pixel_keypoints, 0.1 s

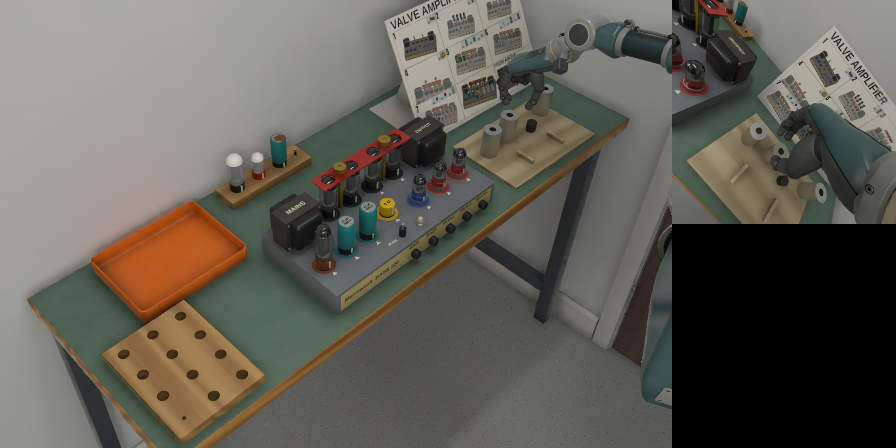R 399 -270 1733, -1 70 71, -87 -35 33, 32, tips 15 22 124, 23 70 125, 6 70 125, -10 40 66, -21 39 59. Base. Camera 1175, 0 -71 -70

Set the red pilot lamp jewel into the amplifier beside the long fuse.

R689243518691320515667306519t500501500i500501500m500501500r500500500l500500501
